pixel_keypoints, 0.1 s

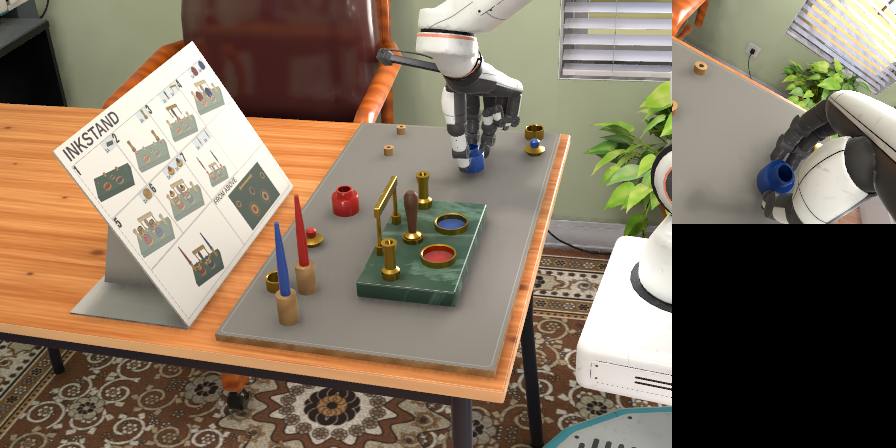R 230 -122 1632, 8 86 50, 49 -47 73, 36, tips 22 36 176, 34 93 178, 9 93 177, -14 57 87, -30 56 79. Camera 1513, -8 -86 -50

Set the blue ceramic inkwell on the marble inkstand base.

R630273481627382485636366479t500510498i499495499m500496499r499501496l500501497
